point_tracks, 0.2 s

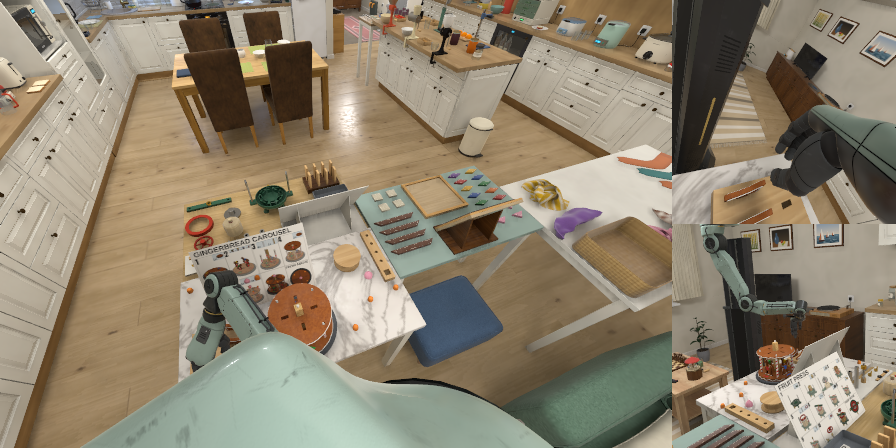R -350 418 776, -1 75 66, -39 60 -69, 25, tips 20 34 149, 31 78 150, 8 78 150, -13 48 80. Base. Head 54 50. Camera 1038, 0 -64 -77
0: (205.8, 344.5, 0.697)
1: (223.7, 354.9, 0.792)
2: (213.1, 369.4, 0.761)
3: (0.020, 0.034, 0.149)
4: (0.031, 0.078, 0.150)
5: (0.008, 0.078, 0.150)
6: (-0.013, 0.048, 0.080)
base: (0.000, 0.000, 0.000)
head: (0.938, 0.873)

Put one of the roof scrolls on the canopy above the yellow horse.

0: (211.3, 348.7, 0.708)
1: (223.6, 355.8, 0.807)
2: (216.4, 371.4, 0.775)
